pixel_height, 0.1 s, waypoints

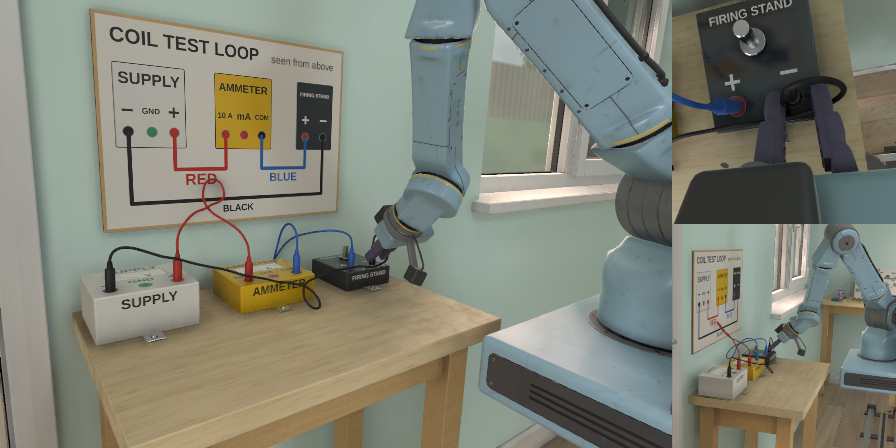R 76 209 797, -41 71 57, 81 -1 59, 20. Camera 264, 1 19 98, 100 -4 0

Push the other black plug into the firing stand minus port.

R375251063500500500500
